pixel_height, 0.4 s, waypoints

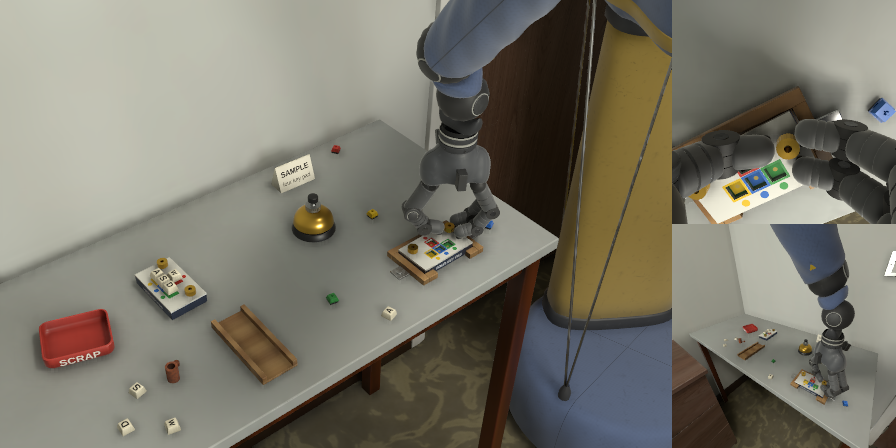R 185 895 1061, 0 100 1, 99 0 13, 13, tips 0 -18 158, 15 17 160, -15 17 160. Camera 919, 0 64 77, 100 0 0

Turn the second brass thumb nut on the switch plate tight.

R448231023499410499501t500500500i500500500m500500500
